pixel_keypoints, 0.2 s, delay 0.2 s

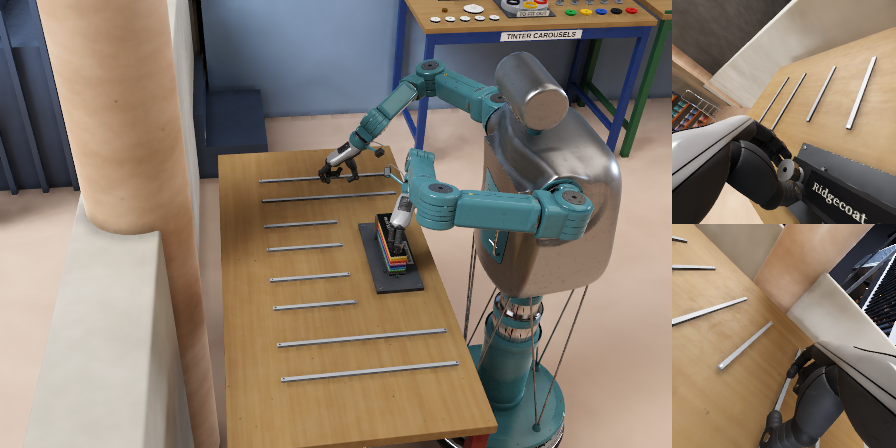R 8 -125 2207, -2 79 61, -99 7 -13, 32, tips 15 14 109, 16 79 110, 6 43 74. L 165 49 1945, -3 79 61, 33 -57 75, 33, tips 15 -23 124, 21 -71 125, 4 -71 126. Base. Camera 1333, 2 -79 -61

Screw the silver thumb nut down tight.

R503388500511437500492438500t500500500i500501500m500500500 L564472500563519499557533502t500495500i500505500m500506500 B500500500
